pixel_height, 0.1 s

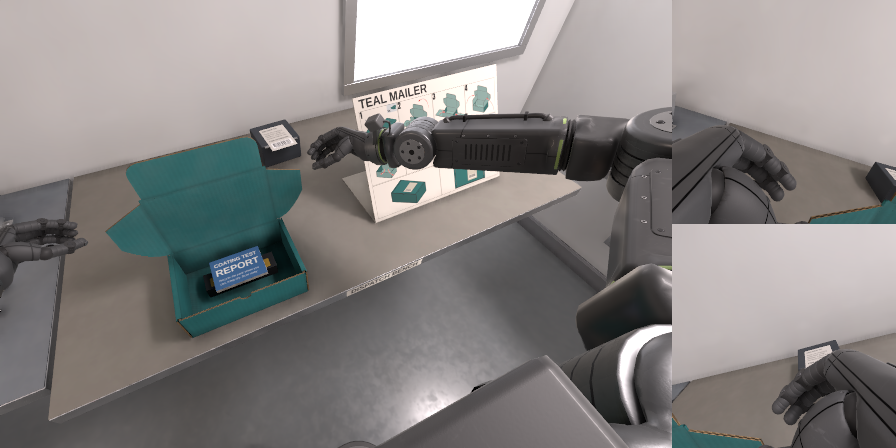R -39 375 495, -85 50 -19, -22 0 98, 26, tips 13 20 104, 17 59 105, 3 59 105, -10 60 102, -23 61 92. L -407 375 301, 57 49 65, 74 3 -67, 26, tips 13 -20 104, 18 -59 106, 3 -59 105, -11 -59 102, -23 -61 92. Base. Camera 601, 0 76 66, 100 0 0

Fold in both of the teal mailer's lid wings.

R315163213t500500500i500500500m500500500r500501500l500500500 L078240212500500500501t500500500i500501500m500500500r500500500l500500500 B500500500
